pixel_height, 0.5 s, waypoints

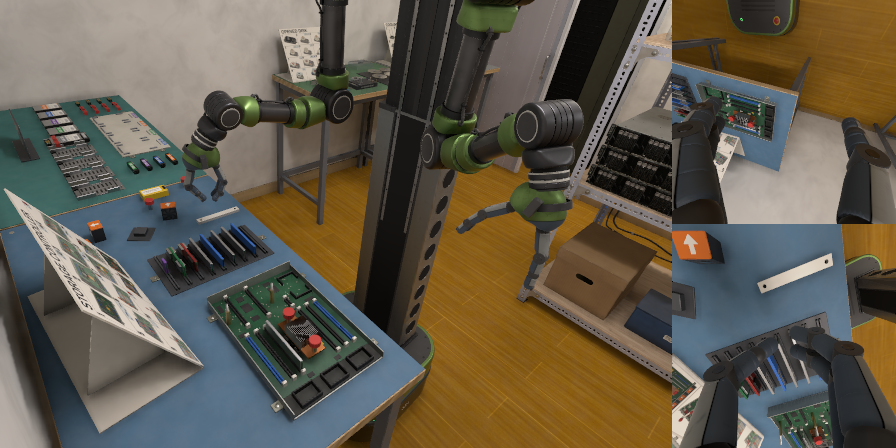R -300 581 947, 4 100 4, 90 -6 43, 12, tips 0 -15 145, 12 15 147, -12 13 146. L 325 443 584, -32 95 5, 65 26 -71, 126, tips 0 75 145, 12 -74 146, -12 -74 146. Base. Camera 702, 4 57 82, 100 -7 0

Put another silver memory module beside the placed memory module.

R209204087500500500499t500500500i500500500m500500500 L490264227500500500499t500499500i500500500m500501500
